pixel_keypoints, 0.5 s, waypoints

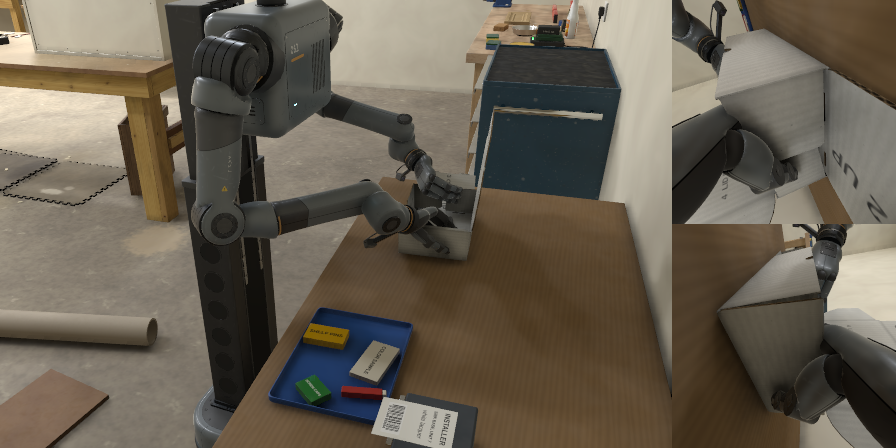R 258 51 1412, 71 65 26, 28 -60 75, 9, tips 15 33 123, 24 58 123, 6 59 123, -14 60 121. L 318 -72 1599, 88 48 -6, 30 -45 84, 0, tips 16 -35 124, 24 -50 125, 6 -51 123, -13 -50 120. Base. Camera 741, -2 -88 -47

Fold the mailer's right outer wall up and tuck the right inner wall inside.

R572486502607538504607529499t503508499i500500500m500500500r500499500 L576402489613438499612444493t500507499i500491499m500493500r499493500 B500500500
